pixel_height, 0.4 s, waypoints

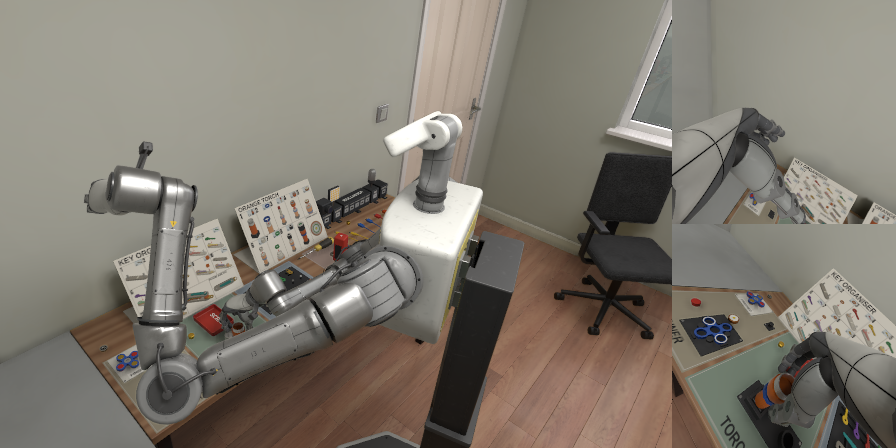R -256 1053 1026, 1 100 1, -94 0 35, 49, tips 13 18 134, 25 84 136, 7 83 135, -11 43 71. L -422 503 866, 8 62 78, 100 -5 -6, 104, tips 9 10 133, 25 -112 135, 6 -113 135, -11 -113 131. Base. Camera 1152, 3 53 85, 100 -5 0

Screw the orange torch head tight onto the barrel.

R237328099499397499501t500499500i500500500m500501500 L130197648500500500500 B500500500
